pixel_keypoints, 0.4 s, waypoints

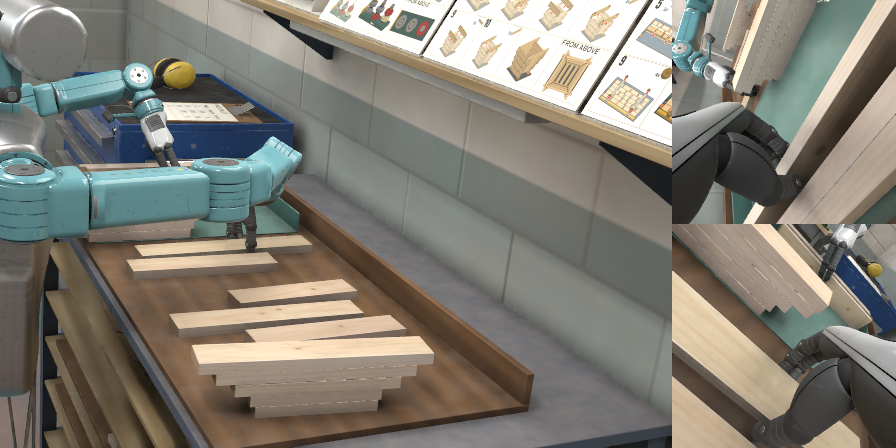R -182 39 2009, -9 95 30, -44 -31 84, 62, tips 15 8 124, 22 86 126, 4 85 126. L -367 -107 2289, 24 87 44, -41 -32 86, 13, tips 17 -30 125, 21 -59 126, 3 -59 125. Base. Camera 696, 10 -95 -31

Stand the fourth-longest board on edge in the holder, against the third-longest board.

R410440500413538502399520498t500505500i500493500m500497500 L322356488331416498338430498t500504500i500496500m500497500 B500500500
